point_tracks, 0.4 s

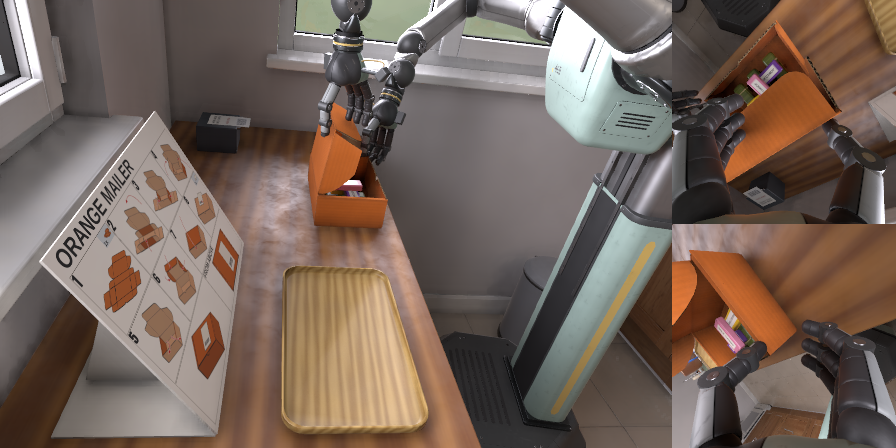R 87 -189 1221, -37 93 1, 40 15 90, 40, tips 0 -30 145, 23 28 147, 0 28 147, -23 28 146. L 13 -217 965, -7 84 53, -62 38 -69, 91, tips 0 55 146, 23 -53 147, 0 -54 147, -23 -55 147. Base. Camera 1336, 12 -85 -52
0: (384.0, 111.5, 1.221)
1: (363.6, 149.6, 1.194)
2: (371.0, 156.1, 1.249)
3: (0.000, -0.030, 0.145)
4: (0.023, 0.028, 0.147)
5: (0.000, 0.028, 0.147)
6: (-0.023, 0.028, 0.146)
10: (345.7, 62.9, 0.901)
11: (324.5, 127.4, 0.926)
12: (356.6, 115.3, 1.003)
13: (0.000, 0.055, 0.146)
14: (0.023, -0.053, 0.147)
15: (0.000, -0.054, 0.147)
16: (-0.023, -0.055, 0.147)
base: (0.000, 0.000, 0.000)

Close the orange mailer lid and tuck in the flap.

0: (383.5, 113.7, 1.223)
1: (364.5, 153.2, 1.206)
2: (370.3, 157.6, 1.246)
3: (0.000, -0.022, 0.144)
10: (350.5, 65.3, 0.904)
11: (328.9, 129.4, 0.927)
12: (359.0, 117.5, 1.007)
13: (0.000, 0.056, 0.144)
16: (-0.023, -0.054, 0.147)
